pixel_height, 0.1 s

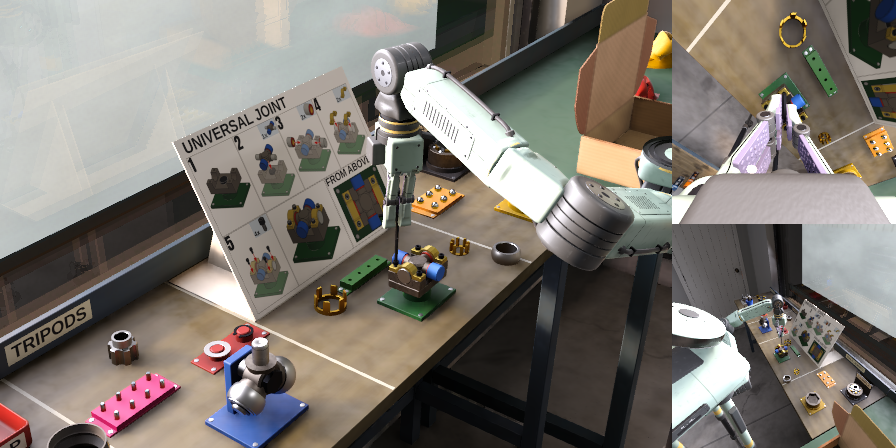R 96 707 1294, -1 100 0, -27 0 96, 4. Base. Camera 876, 0 49 87, 100 0 0

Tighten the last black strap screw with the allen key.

R394214168499553500496
